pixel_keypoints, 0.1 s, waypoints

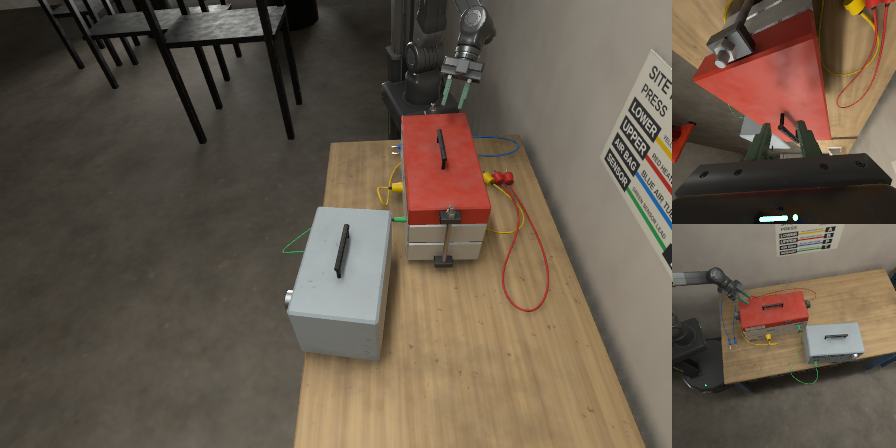R 337 -349 1159, -25 95 18, 93 29 -24, 36. Base. Camera 1800, -10 -67 -73

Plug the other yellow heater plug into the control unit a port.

R647261501624321508642329516 B500500501
